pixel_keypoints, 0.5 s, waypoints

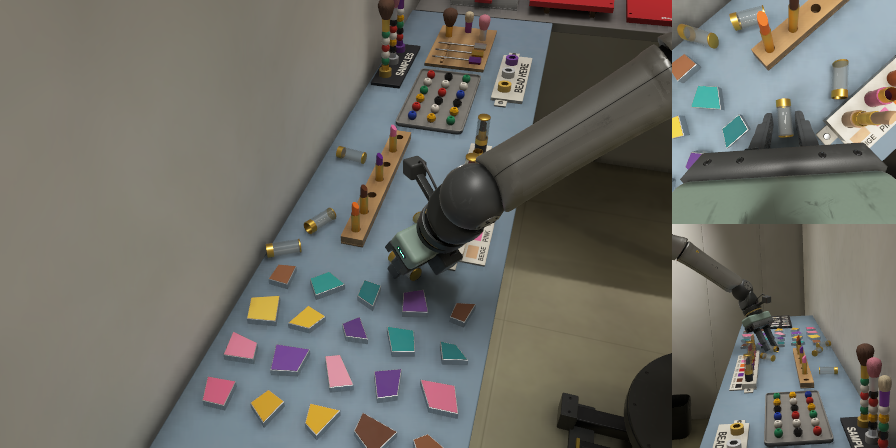R 104 58 968, -25 40 88, 82 -39 41, 31. Base. Camera 689, -3 -77 -64

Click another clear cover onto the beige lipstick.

R610481484568537490579532477 B500500500
